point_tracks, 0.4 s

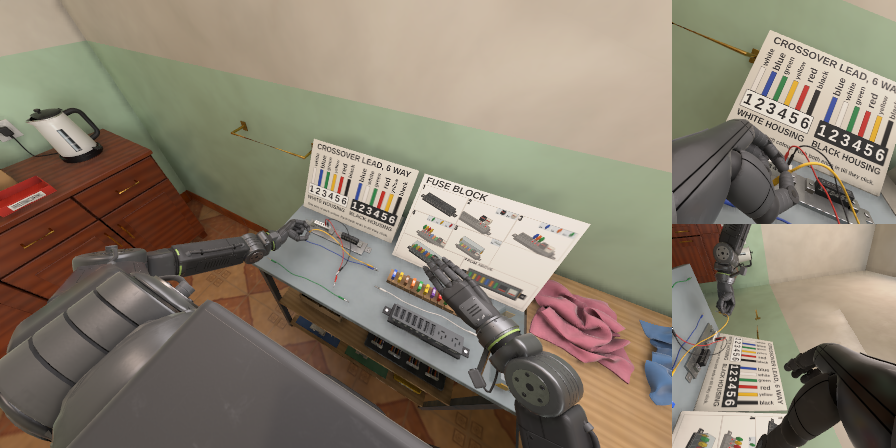R 234 130 486, 11 -18 98, -70 -71 -5, 81, tips 13 -10 103, 18 89 104, 3 90 105, -11 90 102, -24 88 86. L -87 31 764, 90 25 36, 2 80 -60, 0, tips 15 -33 90, 16 -45 91, 6 -37 55, -8 -35 49, -18 -35 44. Base. Head 29 50. Camera 699, 0 -64 -77
0: (468.9, 315.1, 0.368)
1: (458.4, 298.9, 0.488)
2: (427.0, 266.6, 0.483)
3: (0.013, -0.010, 0.103)
4: (0.018, 0.089, 0.104)
5: (0.003, 0.090, 0.105)
6: (-0.011, 0.090, 0.102)
7: (-0.024, 0.088, 0.086)
10: (274.5, 223.2, 0.721)
11: (309.4, 234.4, 0.758)
12: (309.7, 229.5, 0.770)
13: (0.015, -0.033, 0.090)
14: (0.016, -0.045, 0.091)
15: (0.006, -0.037, 0.055)
16: (-0.008, -0.035, 0.049)
17: (-0.018, -0.035, 0.044)
base: (0.000, 0.000, 0.000)
head: (0.504, 0.873)

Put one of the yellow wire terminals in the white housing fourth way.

0: (468.9, 315.2, 0.368)
1: (458.4, 299.0, 0.488)
2: (427.0, 266.6, 0.483)
10: (277.6, 220.4, 0.749)
11: (313.1, 218.0, 0.782)
12: (311.6, 214.9, 0.797)
13: (0.018, -0.052, 0.077)
14: (0.020, -0.027, 0.077)
15: (0.006, -0.038, 0.054)
16: (-0.009, -0.036, 0.048)
head: (0.503, 0.873)
